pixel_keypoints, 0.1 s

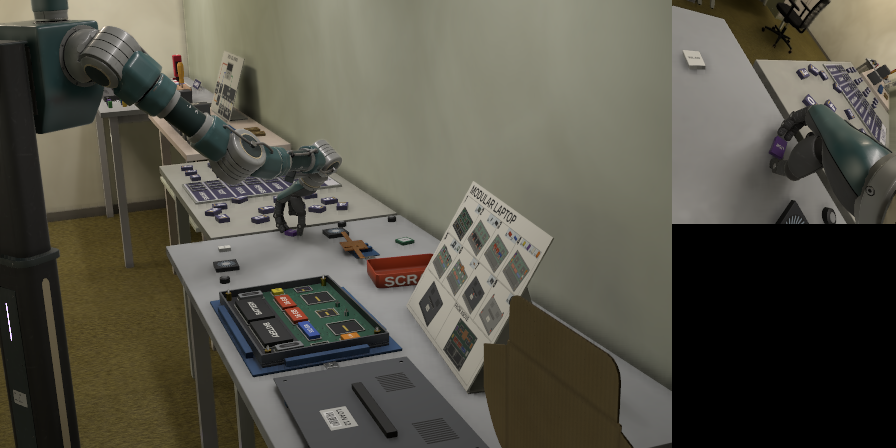R -114 12 2440, 3 96 28, -76 -16 63, 37, tips 15 20 125, 24 73 125, 7 72 126, -10 40 66, -21 39 60. Base. Camera 704, -4 -96 -28

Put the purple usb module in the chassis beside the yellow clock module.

R453440500462510502448506499t500505500i500495500m500494500r500500500l500500500
